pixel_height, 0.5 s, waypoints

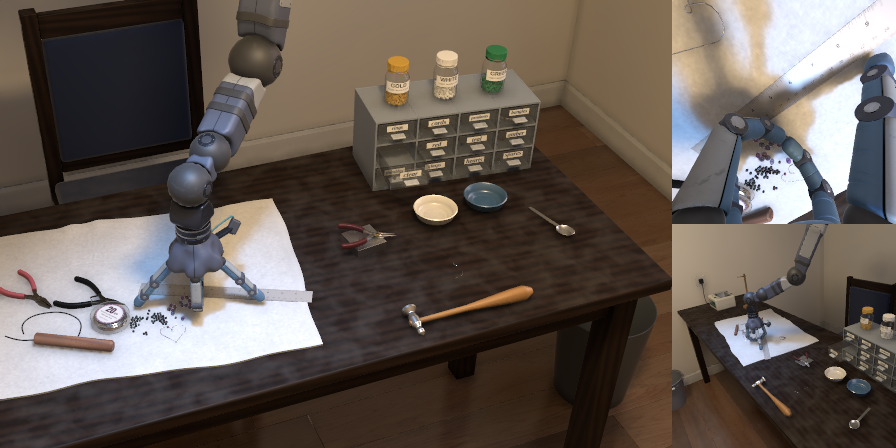R -217 1191 1370, 0 100 0, 8 0 -100, 1, tips 0 -9 133, 107 0 136, 0 8 133, -104 0 138. Base. Camera 1202, 1 60 80, 100 -2 0

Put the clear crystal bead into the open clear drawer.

R197291036500500500499t500504497i493500505m500494496r508500504 B500500500
